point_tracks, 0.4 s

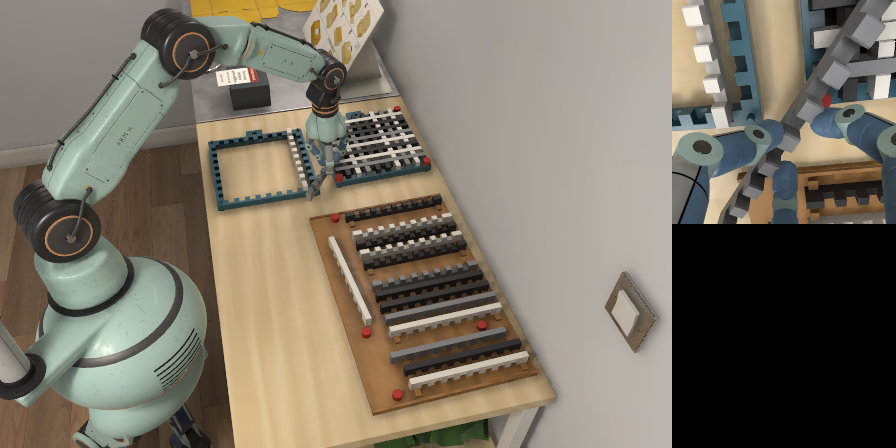R -22 -150 1517, 1 70 72, 93 26 -26, 27, tips 0 -9 147, 23 15 146, -23 15 146. Base. Camera 1073, 0 -69 -72
0: (324.7, 120.3, 1.431)
1: (316.8, 158.6, 1.523)
2: (334.7, 163.1, 1.511)
3: (0.000, -0.009, 0.147)
4: (0.023, 0.015, 0.146)
5: (-0.023, 0.015, 0.146)
base: (0.000, 0.000, 0.000)

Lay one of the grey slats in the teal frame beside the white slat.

0: (301.0, 110.1, 1.461)
1: (296.5, 150.1, 1.548)
2: (309.6, 150.7, 1.546)
3: (0.000, 0.000, 0.142)
4: (0.020, 0.008, 0.144)
5: (-0.020, 0.008, 0.144)
